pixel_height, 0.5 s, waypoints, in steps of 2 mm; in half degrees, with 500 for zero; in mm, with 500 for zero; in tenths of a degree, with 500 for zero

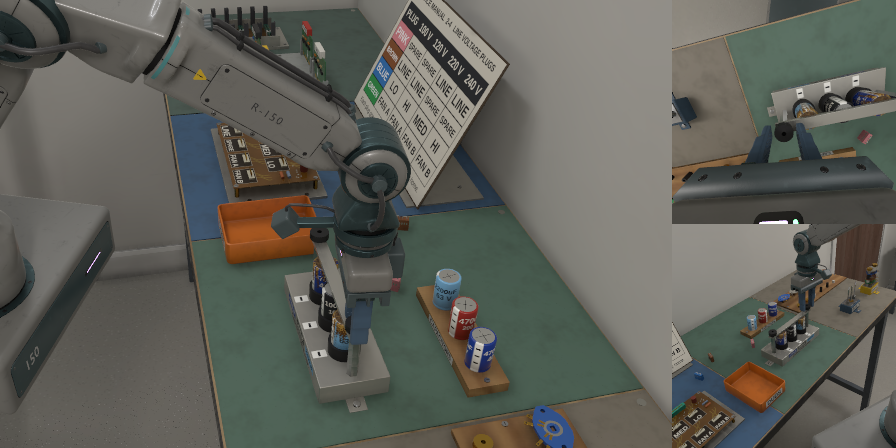R 52 624 659, -1 100 0, -12 0 99, 34. Base. Camera 1592, 3 59 81, 100 -4 0

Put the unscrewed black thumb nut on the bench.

R356320485500620500500 B500500500
